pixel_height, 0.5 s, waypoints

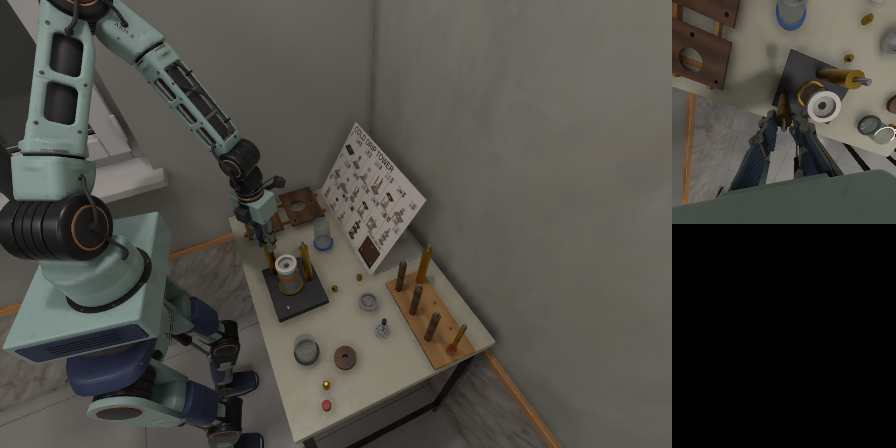R -221 705 573, 0 100 0, 85 0 -52, 24. Base. Camera 874, -3 74 67, 100 4 0

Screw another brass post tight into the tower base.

R265241170500512500512 B500500500
